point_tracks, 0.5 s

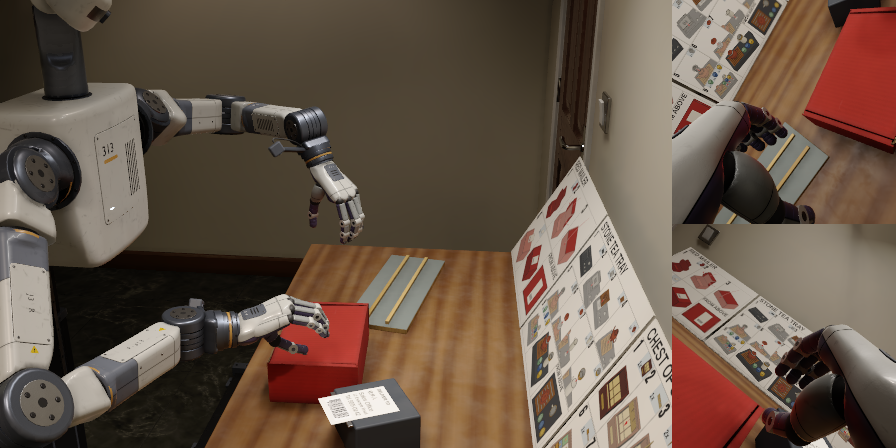R -44 195 1333, 73 54 43, 63 -77 -9, 34, tips 15 22 124, 21 72 125, 4 71 125, -12 72 122, -27 74 109. L -14 11 1617, -9 91 41, -73 -34 59, 76, tips 15 -1 124, 21 -92 126, 4 -92 125, -13 -93 122, -28 -94 107. Base. Camera 786, -2 -94 -35
0: (256.1, 301.7, 1.282)
1: (299.9, 348.0, 1.336)
2: (319.4, 324.1, 1.331)
3: (0.015, 0.022, 0.124)
4: (0.021, 0.072, 0.125)
5: (0.004, 0.071, 0.125)
6: (-0.012, 0.072, 0.122)
7: (-0.027, 0.074, 0.109)
10: (333.5, 175.0, 1.567)
11: (312.0, 220.6, 1.645)
12: (345.5, 236.4, 1.589)
13: (0.015, -0.001, 0.124)
14: (0.021, -0.092, 0.126)
15: (0.004, -0.092, 0.125)
16: (-0.013, -0.093, 0.122)
17: (-0.028, -0.094, 0.107)
base: (0.000, 0.000, 0.000)

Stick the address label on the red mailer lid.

0: (255.3, 303.1, 1.278)
1: (299.4, 349.1, 1.332)
2: (318.9, 325.3, 1.327)
10: (332.9, 175.1, 1.562)
11: (311.4, 220.5, 1.641)
12: (345.2, 236.6, 1.585)
17: (-0.028, -0.095, 0.107)
base: (0.000, -0.120, 0.001)
